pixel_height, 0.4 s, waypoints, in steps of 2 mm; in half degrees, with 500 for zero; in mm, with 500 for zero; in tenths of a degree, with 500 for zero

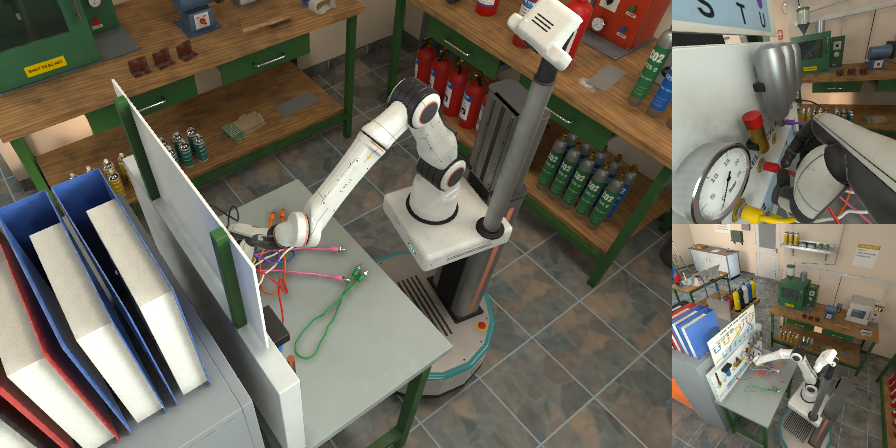R -295 1219 851, -54 74 -39, -58 0 81, 0, tips 25 53 154, 26 78 156, 9 62 95, -14 60 83, -31 57 76. Base. Camera 1409, 1 77 64, 100 -1 0

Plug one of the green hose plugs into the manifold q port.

R221269095500500500512t500490501i498512501m500499509r500499509l501499508 B500500500
